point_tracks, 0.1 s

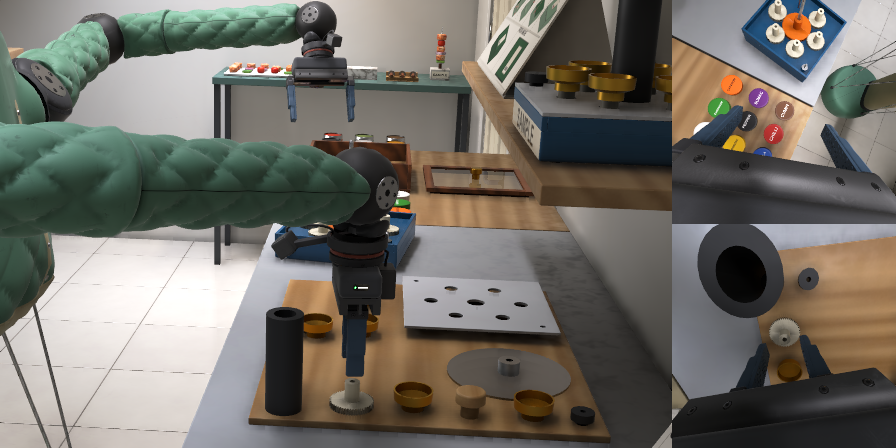R 20 157 1183, -3 96 27, -8 -27 96, 44. L -28 -226 2069, 7 97 -22, -98 2 -19, 110. Base. Camera 547, 3 -96 -27
0: (355.7, 259.4, 1.150)
1: (354.4, 366.7, 1.152)
2: (349.3, 345.2, 1.213)
10: (317.7, 60.2, 2.095)
11: (290.4, 114.5, 2.056)
12: (351.9, 114.3, 2.081)
base: (0.000, 0.000, 0.000)

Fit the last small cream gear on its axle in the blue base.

0: (355.6, 263.0, 1.152)
1: (354.2, 370.2, 1.153)
2: (349.1, 348.6, 1.215)
10: (317.6, 60.1, 2.095)
11: (290.3, 114.3, 2.056)
12: (351.9, 114.2, 2.081)
